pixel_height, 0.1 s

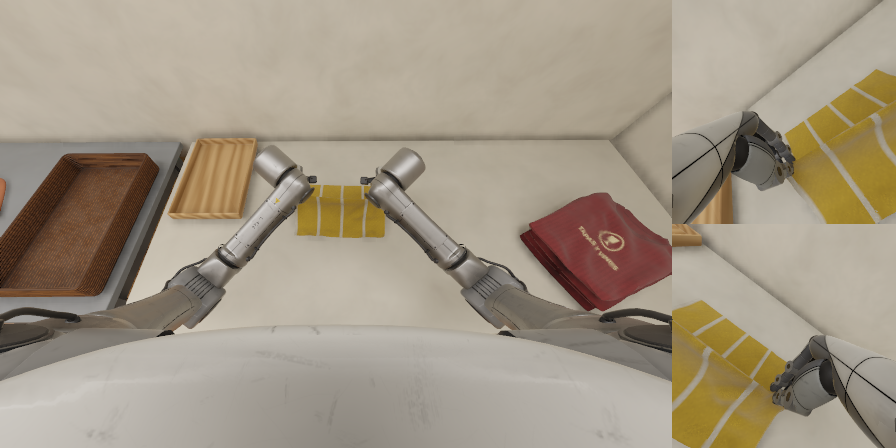R 140 633 461, 0 99 -13, 2 13 99, 0, tips 17 41 135, 27 51 135, 5 53 136, -11 51 131. L -123 635 469, 0 99 -14, -3 -14 -99, 0, tips 18 -48 133, 26 -59 136, 6 -58 135, -11 -53 132. Base. Head 0 60. Camera 740, 0 87 49, 100 0 0

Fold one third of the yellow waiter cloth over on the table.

R378191104497500500500t503523491i495489495m500493496r500500500 L298190102497500500500t501484494i497513495m500505497r500500500 B500500500 E500500
